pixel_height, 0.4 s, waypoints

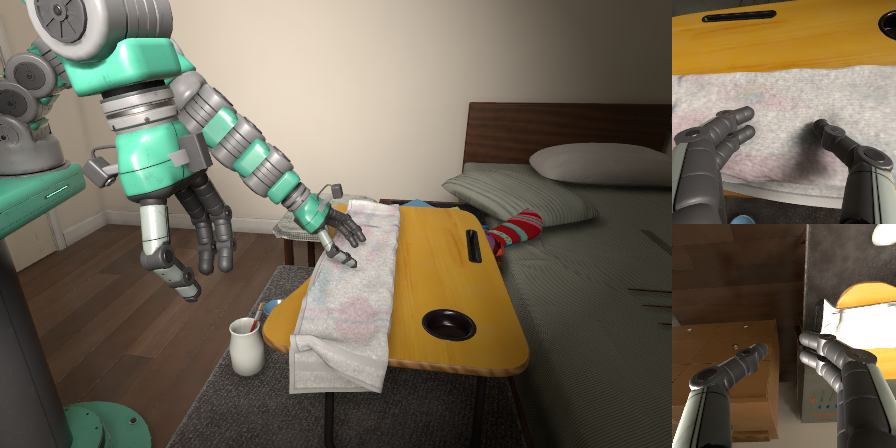R -136 205 372, 21 98 -4, 18 0 98, 34, tips 0 -26 145, 12 25 146, -12 25 147. L 32 386 787, 70 71 -2, -17 15 -97, 64, tips 0 41 145, 12 -40 146, -12 -40 147. Camera 661, 0 38 92, 100 1 0

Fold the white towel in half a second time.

R201271456500500500501t500500500i500501500m500500500 L354250272500500500495t500495500i500505500m500505500
